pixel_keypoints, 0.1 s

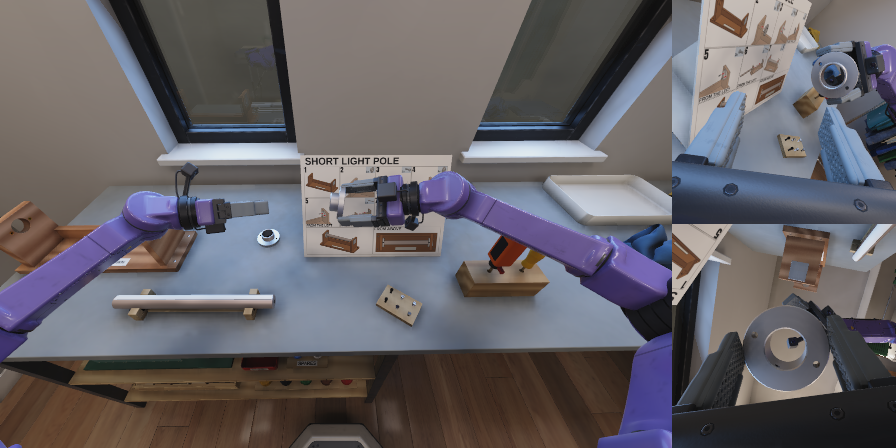R 23 -44 539, -93 5 37, -11 92 -38, 71. L -170 -38 547, 92 -11 38, 39 10 -91, 64. Base. Head 0 45. Camera 604, 0 -71 -71

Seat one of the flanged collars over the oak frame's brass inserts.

R586459480529442476529494508 L362475446429475516414472494 B500500500
